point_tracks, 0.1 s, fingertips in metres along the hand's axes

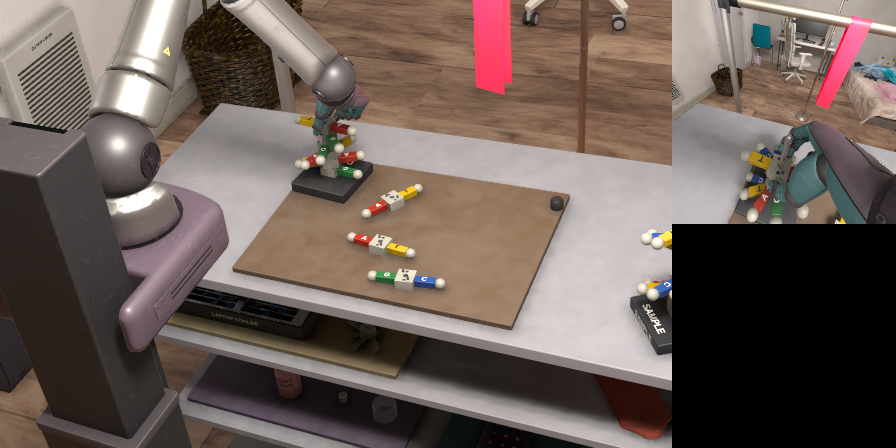R -19 -192 1955, -28 59 76, 50 -58 64, 42, tips 15 18 124, 24 75 125, 6 75 125, -10 41 60, -21 39 55. Base. Camera 1176, -12 -79 -60
0: (343.3, 74.8, 1.864)
1: (316.6, 128.5, 1.935)
2: (333.3, 111.4, 1.975)
3 thumb: (0.015, 0.018, 0.124)
4 index: (0.024, 0.075, 0.125)
5 middle: (0.006, 0.075, 0.125)
6 ring: (-0.010, 0.041, 0.060)
7 little: (-0.021, 0.039, 0.055)
base: (0.000, 0.000, 0.000)

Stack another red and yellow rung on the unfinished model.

0: (343.5, 71.6, 1.858)
1: (316.7, 125.6, 1.929)
2: (333.4, 108.5, 1.969)
3 thumb: (0.015, 0.019, 0.124)
6 ring: (-0.010, 0.041, 0.064)
7 little: (-0.021, 0.039, 0.059)
